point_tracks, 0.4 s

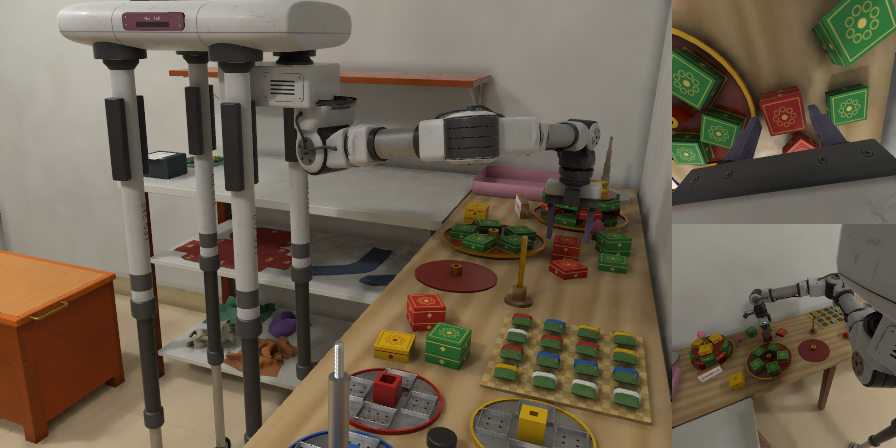R 518 25 1338, 0 95 30, 91 13 -40, 67. Base. Camera 479, 1 -95 -30
0: (573.4, 181.6, 1.302)
1: (546.6, 231.4, 1.355)
2: (587.8, 236.6, 1.321)
base: (0.000, 0.000, 0.000)

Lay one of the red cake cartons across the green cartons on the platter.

0: (572.6, 187.9, 1.305)
1: (547.3, 237.5, 1.357)
2: (585.5, 242.5, 1.325)
